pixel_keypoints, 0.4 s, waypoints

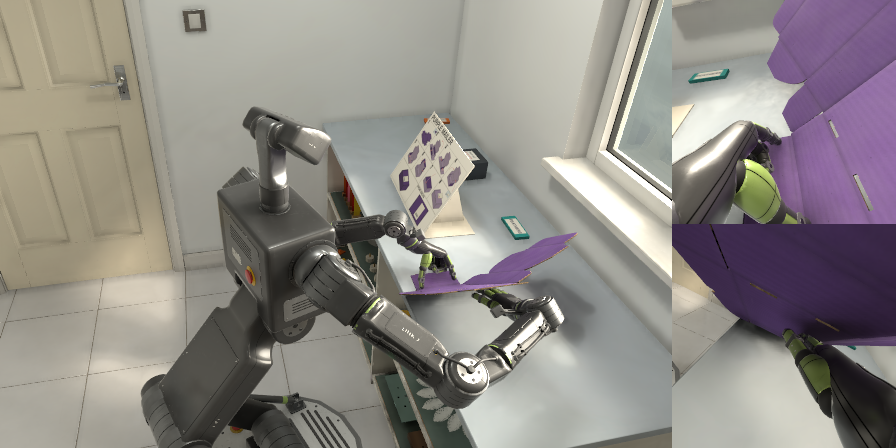R 395 260 1518, -24 70 68, -12 -71 69, 29, tips 57 104 74, 27 144 97, 3 153 103, -18 145 97, -40 123 85. L 305 170 1758, 16 97 16, -91 21 -36, 68, tips 14 9 123, 16 -103 124, 6 -44 74, -10 -40 66, -21 -39 59. Base. Camera 1905, 1 -83 -56

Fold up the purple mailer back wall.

R655610509651678486643658497t499500500i500500500m501500499r500499500l500499500 L594531504588593505608586503t499498500i497511502m500499501r500500500l500500500 B500500500
